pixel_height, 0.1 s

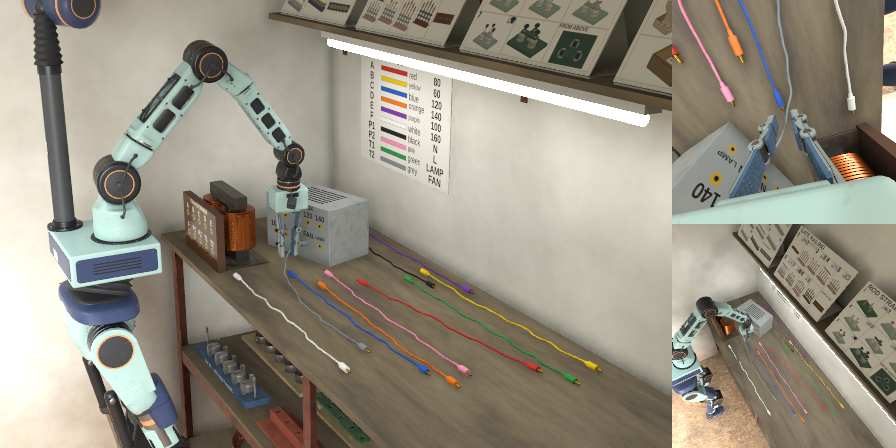R -139 887 2469, -4 100 7, -91 0 -41, 24. Base. Camera 966, 0 31 95, 100 1 0

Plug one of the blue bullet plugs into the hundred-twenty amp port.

R286250073500495500500 B500500500
